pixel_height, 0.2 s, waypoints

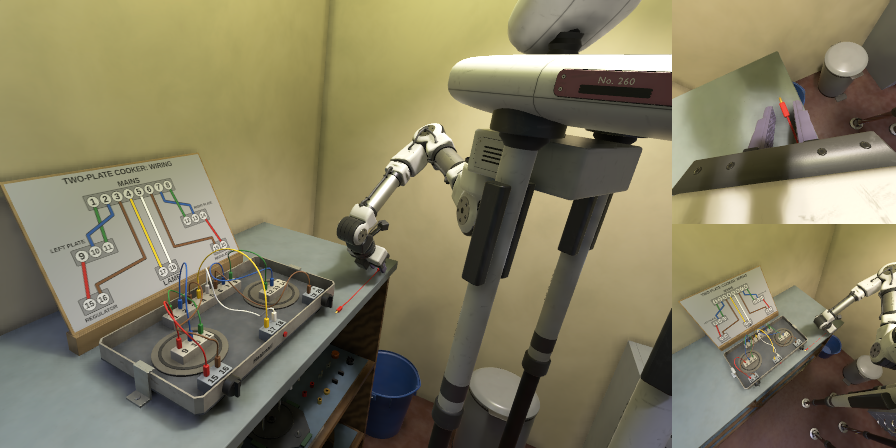R 176 523 1054, 45 71 54, 77 0 -64, 26. Base. Camera 539, 3 35 94, 100 -9 0

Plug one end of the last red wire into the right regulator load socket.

R377266014501500500474 B500500500
